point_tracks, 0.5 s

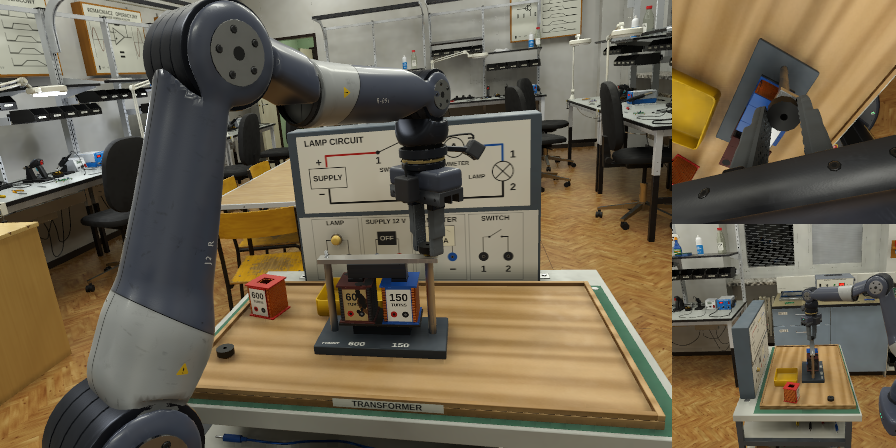R 141 32 771, 10 96 27, 53 18 -83, 27. Camera 1294, -10 -96 -27
0: (422.7, 166.8, 0.738)
1: (416.7, 240.5, 0.791)
2: (437.6, 247.2, 0.752)

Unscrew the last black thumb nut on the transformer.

0: (422.8, 167.1, 0.739)
1: (423.6, 237.8, 0.802)
2: (430.3, 250.7, 0.742)
